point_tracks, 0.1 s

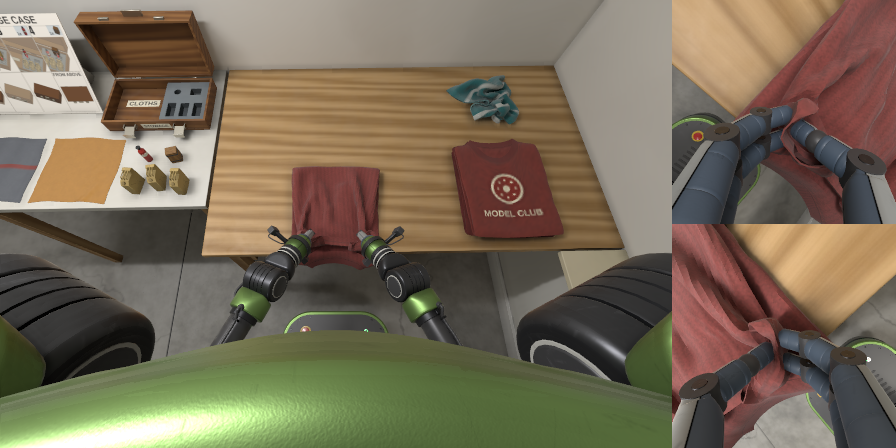R 102 56 882, -1 -10 99, 74 67 7, 1, tips 0 -16 145, 12 3 146, -12 3 146. L -103 52 882, -1 -11 99, 73 -68 -7, 0, tips 0 13 144, 12 -1 145, -12 0 145. Base. Head 0 68. Camera 886, 0 -37 -93
0: (376.2, 250.2, 0.763)
1: (367.7, 239.8, 0.882)
2: (373.0, 244.7, 0.883)
3: (0.000, -0.016, 0.145)
4: (0.012, 0.003, 0.146)
5: (-0.012, 0.003, 0.146)
10: (294.1, 249.0, 0.763)
11: (301.8, 238.6, 0.882)
12: (296.9, 243.3, 0.883)
13: (0.000, 0.013, 0.144)
14: (0.012, -0.001, 0.145)
15: (-0.012, 0.000, 0.145)
base: (0.000, 0.000, 0.000)
head: (-0.002, 1.187)

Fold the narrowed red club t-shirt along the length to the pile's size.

0: (377.4, 254.4, 0.762)
1: (368.9, 243.5, 0.881)
2: (373.9, 248.1, 0.882)
3: (0.000, 0.012, 0.130)
4: (0.012, -0.018, 0.134)
5: (-0.012, -0.017, 0.134)
10: (293.3, 253.2, 0.762)
11: (301.2, 242.2, 0.881)
12: (296.1, 247.0, 0.882)
13: (0.000, -0.014, 0.129)
14: (0.012, 0.019, 0.134)
15: (-0.012, 0.019, 0.134)
head: (-0.002, 1.184)
